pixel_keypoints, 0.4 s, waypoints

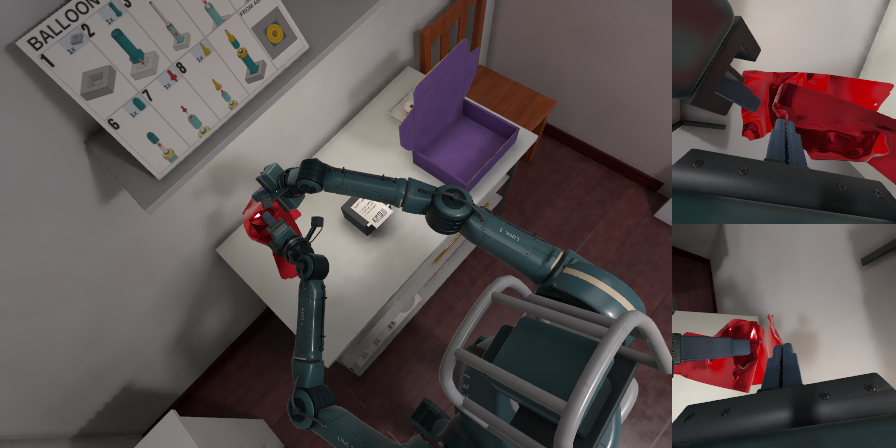R -196 -71 1060, -69 16 71, -59 -69 -42, 2. L -176 -15 1085, -59 -55 59, 32 52 79, 2. Base. Camera 1247, -20 -42 -88

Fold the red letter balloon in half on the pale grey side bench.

R451441497424460496420454499 L456530497433491494431487500 B503500500
